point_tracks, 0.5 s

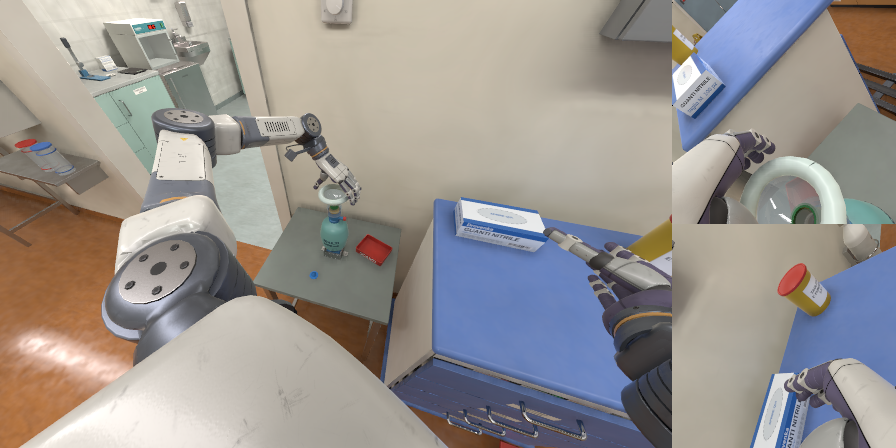R 357 28 323, -5 -60 80, 94 23 23, 96, tips 15 -12 123, 21 106 124, 4 106 125, -13 107 122, -28 104 102. L -6 -96 754, 0 67 74, -86 -38 34, 96, tips 15 27 114, 21 -121 115, 4 -121 116, -13 -122 112, -28 -118 91. Base. Head 46 48. Camera 1533, 0 -67 -74
0: (694.5, 322.0, 0.227)
1: (554.4, 233.9, 0.309)
2: (609.7, 250.8, 0.336)
3: (0.015, -0.012, 0.123)
4: (0.021, 0.106, 0.124)
5: (0.004, 0.106, 0.125)
6: (-0.013, 0.107, 0.122)
7: (-0.028, 0.104, 0.102)
10: (332.9, 163.6, 0.665)
11: (318.7, 188.9, 0.774)
12: (348.2, 200.5, 0.734)
13: (0.015, 0.027, 0.114)
14: (0.021, -0.121, 0.115)
15: (0.004, -0.121, 0.116)
16: (-0.013, -0.122, 0.112)
17: (-0.028, -0.118, 0.091)
base: (0.000, 0.000, 0.000)
head: (0.810, 0.832)

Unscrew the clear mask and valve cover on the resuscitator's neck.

0: (694.4, 322.2, 0.227)
1: (554.5, 234.2, 0.309)
2: (609.6, 251.0, 0.337)
10: (332.8, 163.9, 0.666)
11: (333.9, 184.2, 0.794)
12: (332.3, 206.8, 0.716)
14: (0.021, -0.122, 0.114)
15: (0.004, -0.122, 0.116)
16: (-0.013, -0.121, 0.112)
17: (-0.028, -0.119, 0.091)
head: (0.807, 0.830)
